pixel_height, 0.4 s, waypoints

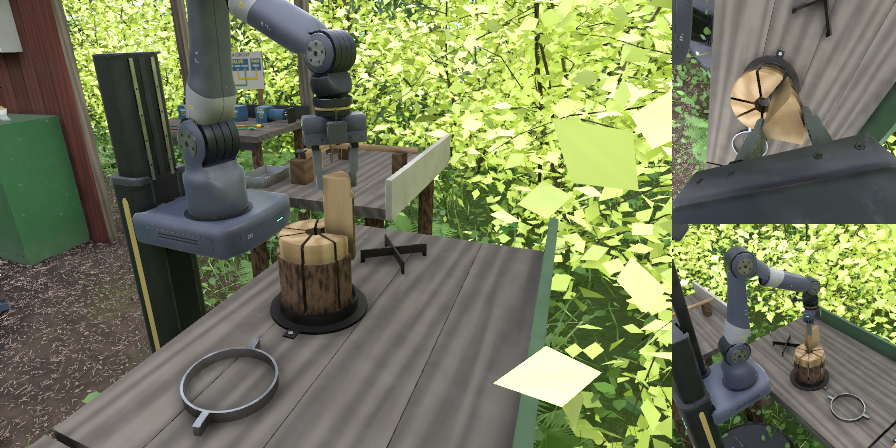R -9 234 810, 0 100 0, 99 0 15, 51. Base. Camera 497, -2 37 93, 100 4 0

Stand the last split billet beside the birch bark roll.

R337216191500499501489 B500500500
